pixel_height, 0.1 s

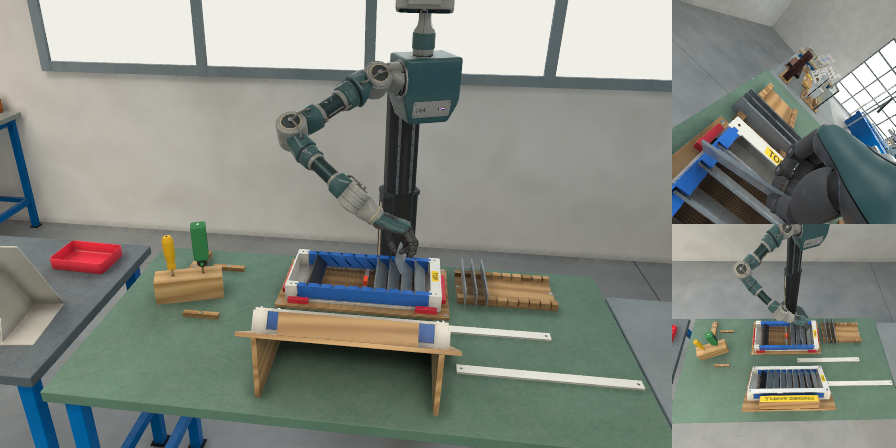R 200 806 1486, 23 97 -13, 97 -24 -5, 0, tips 15 30 125, 21 42 117, 5 42 111, -13 68 121, -28 70 109. Base. Camera 926, 0 43 90, 100 0 0

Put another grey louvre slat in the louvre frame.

R384252117496498487500t502523493i498493496m501495495r500500500l500500500 B500500500
